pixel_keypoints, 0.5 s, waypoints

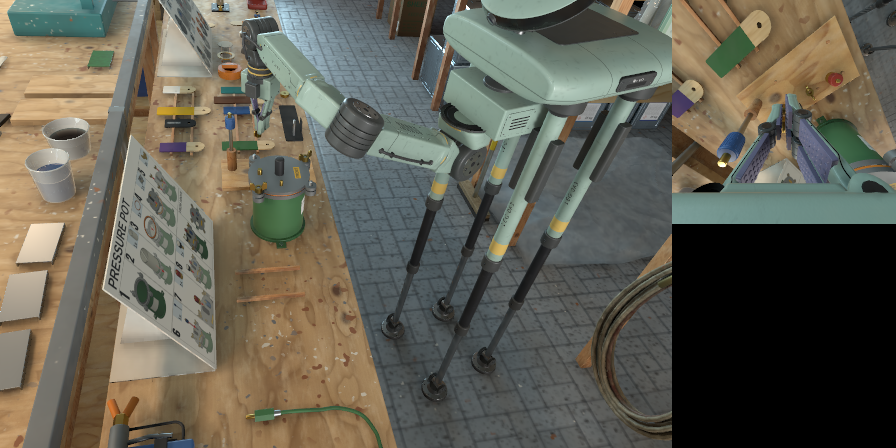R -200 -264 1326, -10 73 68, 90 36 -25, 3. Base. Camera 879, 10 -73 -67

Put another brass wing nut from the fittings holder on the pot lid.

R434285446432350445437350454
